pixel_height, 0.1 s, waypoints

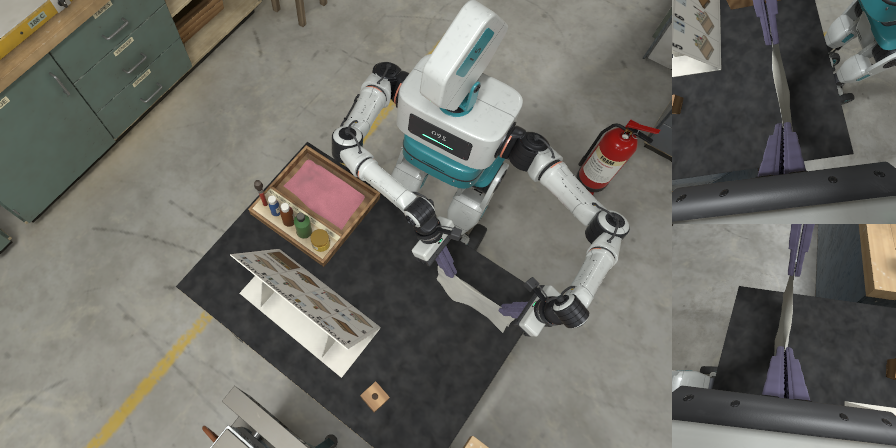R 250 1498 513, 39 86 -32, -63 0 -78, 2. L 391 1500 401, -33 91 26, 62 0 78, 3. Base. Camera 1698, -4 91 41, 100 5 0

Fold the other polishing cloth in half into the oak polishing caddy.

R413249214501499500502 L467286212500500500503 B500500500
